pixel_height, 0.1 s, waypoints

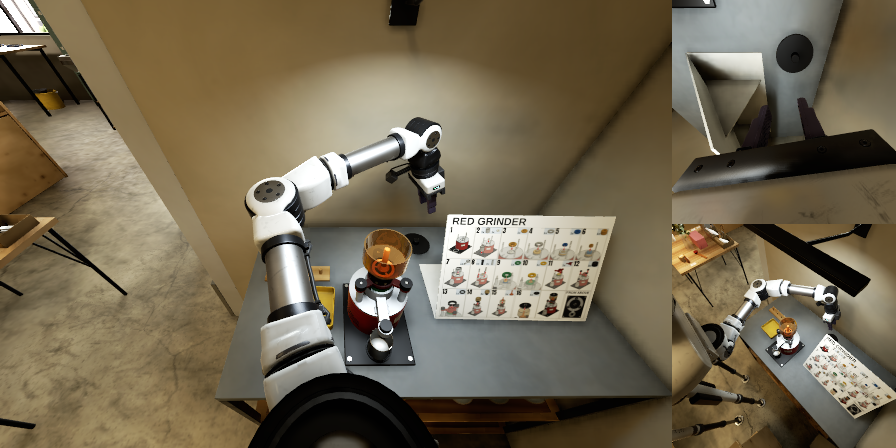R 265 435 540, 32 94 7, -23 1 97, 38. Base. Head 4 44. Camera 665, 0 69 72, 100 0 0

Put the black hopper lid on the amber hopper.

R423220127500494502500 B500500500 E496501
